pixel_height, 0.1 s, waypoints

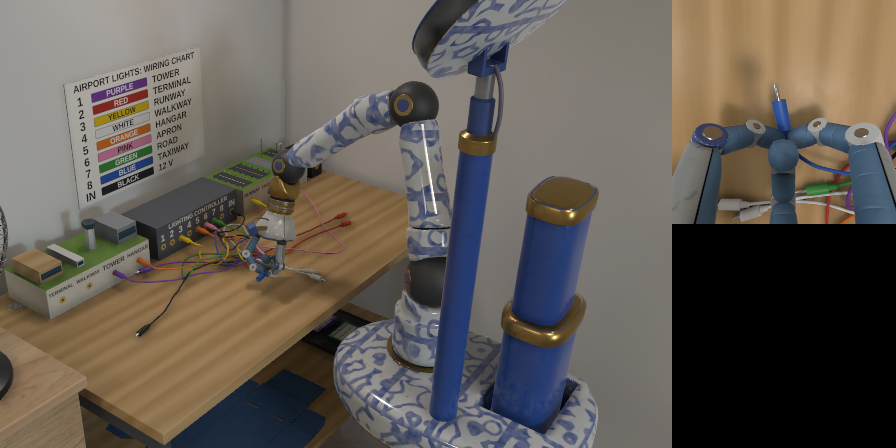R -120 928 1513, -17 95 -27, -45 17 88, 11, tips 0 -8 131, 10 7 131, 18 -11 95. Base. Camera 960, 2 46 89, 100 -4 0

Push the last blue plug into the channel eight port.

R266272038500542501498t500502498i498497498m500500500 B500500500
